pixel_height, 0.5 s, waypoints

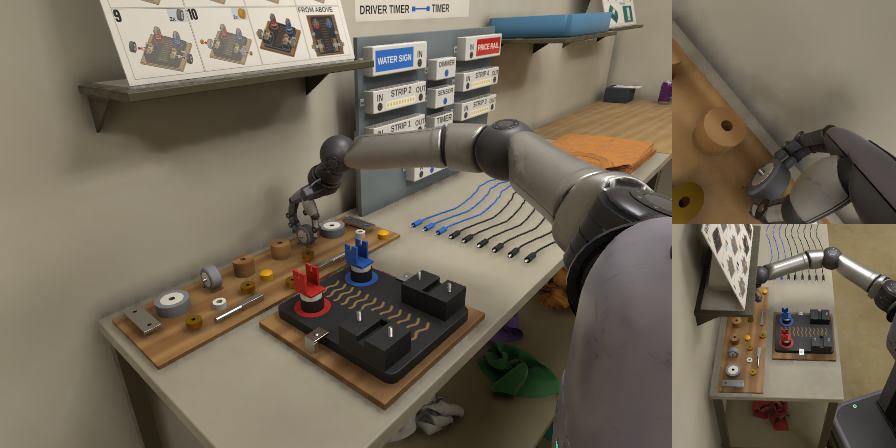R -84 392 868, 0 100 0, -72 0 70, 43, tips 13 11 105, 20 67 105, 6 67 105, -8 34 55. Base. Camera 426, -2 40 92, 100 5 0

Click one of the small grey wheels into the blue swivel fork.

R304229034500500500480t501518497i499491499m500491498r500500498 B500500500
